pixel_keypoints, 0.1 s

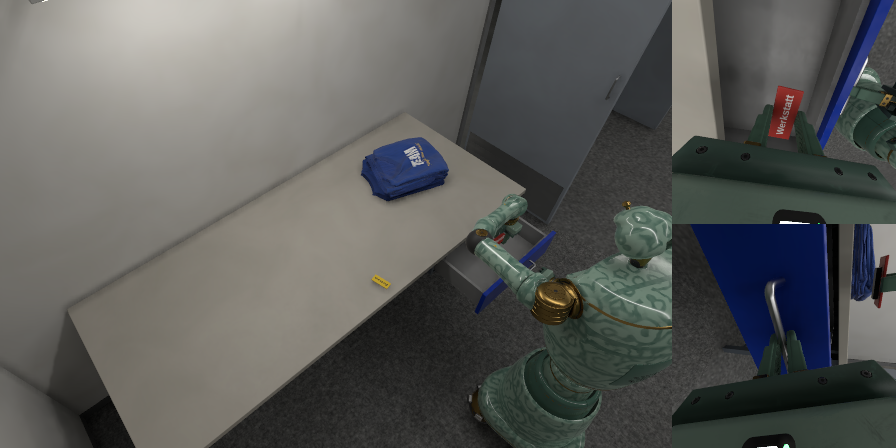R 808 213 1900, -57 -27 78, -29 -82 -50, 10. L 692 59 1863, 3 63 77, 60 61 -52, 31. Base. Camera 2342, -3 -63 -77

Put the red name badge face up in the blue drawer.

R712589499686575498686570501 L670493503666525505658516501
